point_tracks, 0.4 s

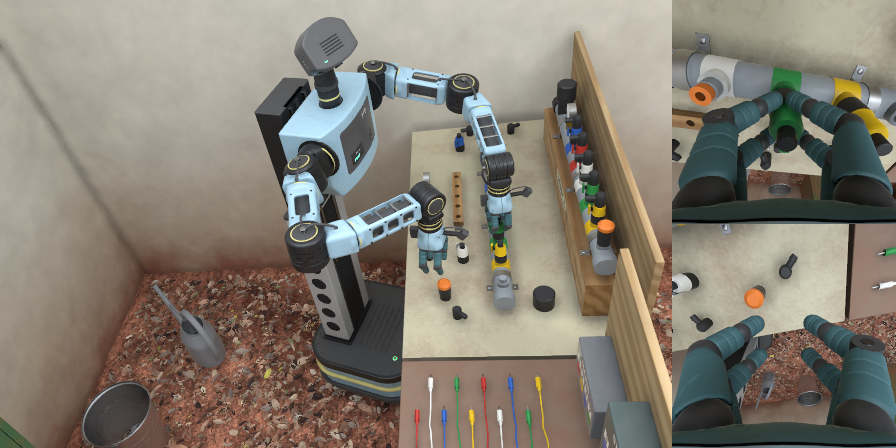R 257 99 1556, 20 72 67, -30 69 -65, 35, tips 18 -25 131, 19 26 131, -19 25 131, -19 -25 131. L 467 7 1729, 17 73 66, 5 66 -75, 2, tips 20 9 128, 19 -9 129, -19 -10 130, -19 12 130. Base. Camera 1380, -20 -72 -67
0: (430.0, 228.5, 1.475)
1: (436.1, 253.7, 1.574)
2: (432.1, 269.2, 1.538)
3: (0.018, -0.025, 0.131)
4: (0.019, 0.026, 0.131)
5: (-0.019, 0.025, 0.131)
6: (-0.019, -0.025, 0.131)
10: (497.5, 193.7, 1.650)
11: (498.1, 228.0, 1.721)
12: (496.2, 223.0, 1.737)
13: (0.020, 0.009, 0.128)
14: (0.019, -0.009, 0.129)
15: (-0.019, -0.010, 0.130)
16: (-0.019, 0.012, 0.130)
base: (0.000, 0.000, 0.000)

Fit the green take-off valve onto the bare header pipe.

0: (430.0, 228.3, 1.476)
1: (436.1, 253.6, 1.574)
2: (432.1, 269.0, 1.538)
3: (0.018, -0.026, 0.131)
10: (497.7, 197.5, 1.659)
11: (498.2, 231.3, 1.731)
12: (496.4, 226.7, 1.746)
13: (0.019, -0.005, 0.121)
14: (0.019, 0.018, 0.114)
15: (-0.019, 0.017, 0.113)
16: (-0.019, -0.017, 0.113)
